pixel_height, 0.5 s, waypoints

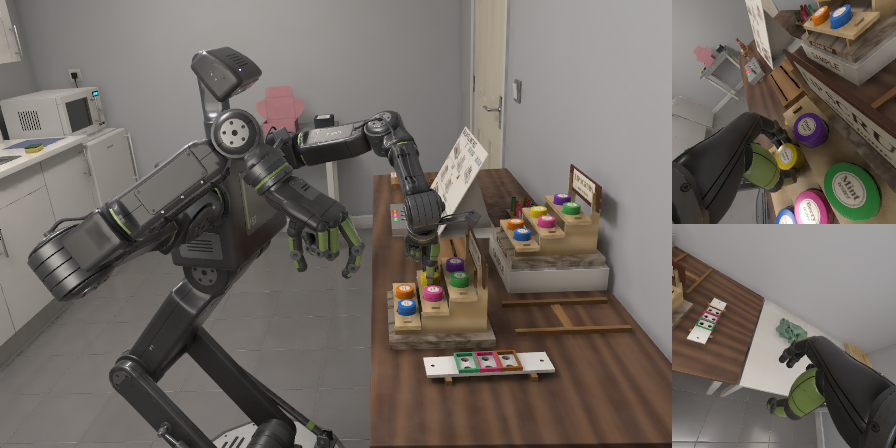R -41 337 736, 0 100 1, 95 0 -33, 57, tips 15 11 124, 24 82 125, 6 83 125, -10 40 66, -22 39 60. L 174 571 1153, 0 100 0, -13 0 -99, 35, tips 16 -20 125, 24 -70 125, 6 -70 125, -10 -43 56, -22 -42 51. Base. Camera 671, -3 35 94, 100 7 0

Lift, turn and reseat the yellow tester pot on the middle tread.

R324264334500500500501t500500500i500501500m500501500r500500500l501500499 L429274101500500500523t500511500i500487500m500487500r500502502l500501502 B500500500
